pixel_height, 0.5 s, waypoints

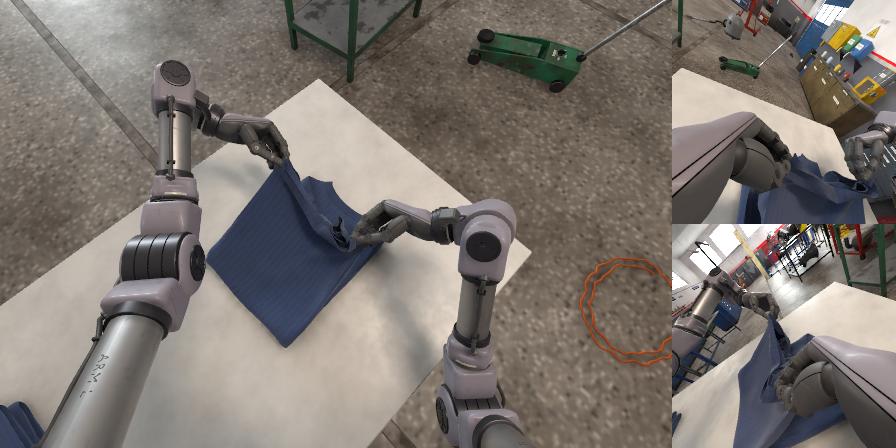R 47 560 184, -80 40 -45, -35 30 89, 0, tips 15 49 121, 21 57 126, 5 56 126, -11 49 122, -29 51 110. L -119 558 353, 56 40 -73, -67 -31 -68, 0, tips 15 -51 119, 22 -60 126, 5 -57 126, -11 -51 122, -29 -52 110. Base. Camera 717, 0 93 36, 100 0 0

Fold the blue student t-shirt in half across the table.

R360240157500500500500t505529482i498477489m500486493r500500500l500501500 L278163159t505475484i498525489m500513493r500500500l500500500 B515484502
